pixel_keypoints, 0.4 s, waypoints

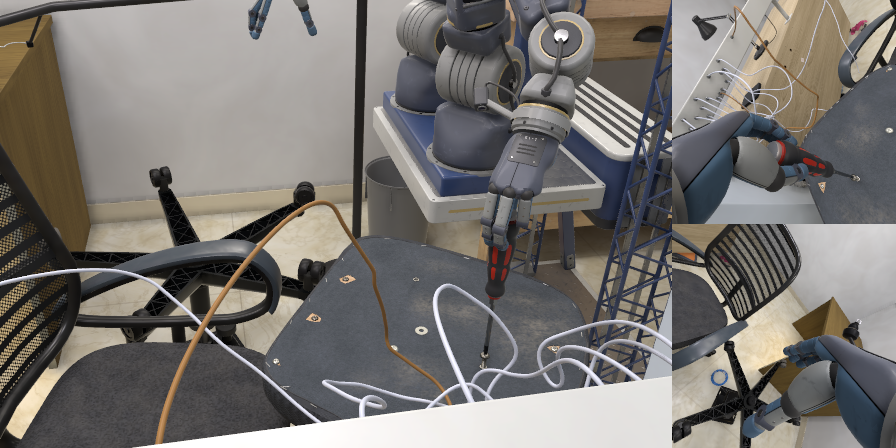R -91 -337 1220, 0 86 51, -98 9 -16, 81, tips 13 -10 103, 18 89 104, 3 90 105, -11 90 102. L 192 10 808, -2 88 47, 47 -41 78, 21, tips 13 -20 104, 21 -53 105, 6 -55 105, -8 -36 47. Camera 1289, 1 -86 -51

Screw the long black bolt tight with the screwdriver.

R445122500476210500419214500 L680369498672511485651514517t501478493i498506498m499514493r500500500
